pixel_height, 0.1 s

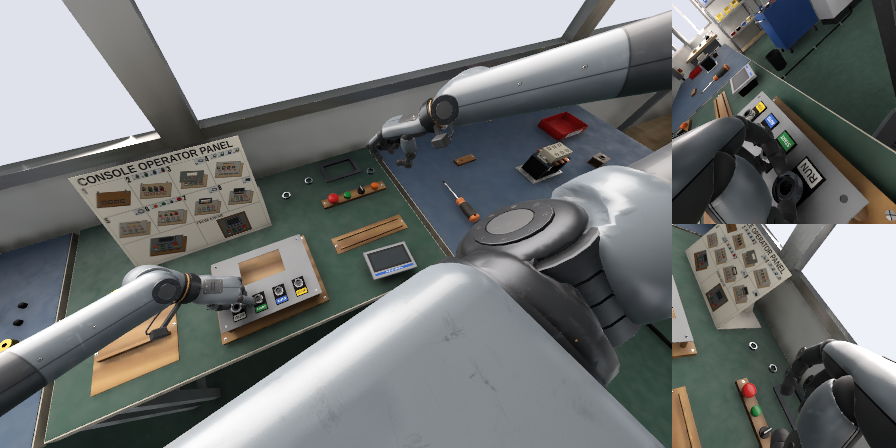R 132 425 456, 0 100 1, -84 0 54, 19, tips 17 22 108, 26 70 109, 6 44 75, -13 40 66. L -259 658 168, 1 100 0, -97 1 -25, 13, tips 18 -26 108, 26 -65 109, 6 -45 64, -13 -42 57. Base. Head -33 57. Camera 715, 0 84 54, 100 0 0

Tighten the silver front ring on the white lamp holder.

R388160290500500500499t500500500i500500500m500500499r500500500 L238304058499557499487t501487495i499512494m500500500r500500500 B500500500 E500500
